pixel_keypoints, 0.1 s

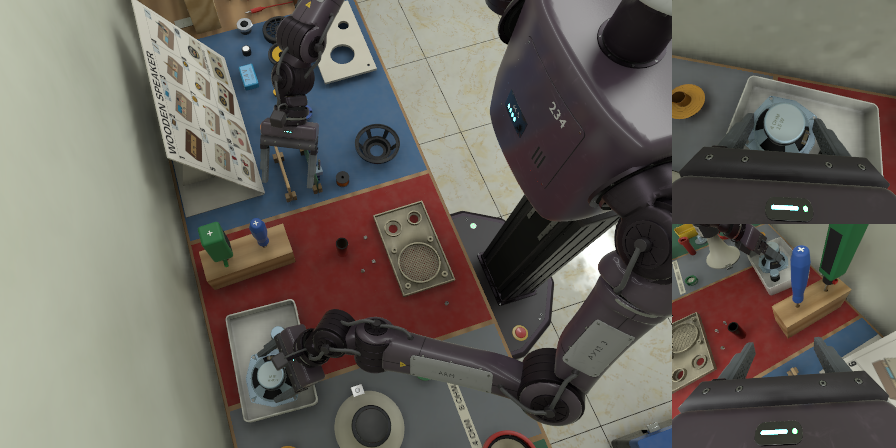R -101 -94 1121, -8 91 39, -99 -13 8, 85. L -128 302 1072, -60 52 60, -40 -85 34, 84. Base. Camera 1149, -3 -37 -93

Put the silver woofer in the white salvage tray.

R454347500 L471688496 B500500500
